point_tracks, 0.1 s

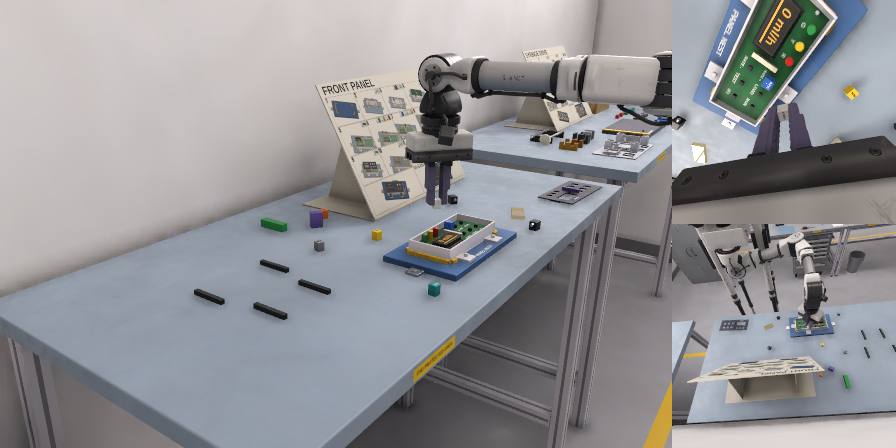R 186 -49 1127, 1 94 34, -98 8 -18, 13. Base. Camera 416, 0 -94 -34
0: (438.7, 132.0, 1.087)
1: (444.2, 196.0, 1.130)
2: (427.3, 197.2, 1.124)
base: (0.000, 0.000, 0.000)

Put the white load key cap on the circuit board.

0: (450.7, 132.6, 1.084)
1: (452.6, 197.8, 1.121)
2: (441.6, 197.0, 1.127)
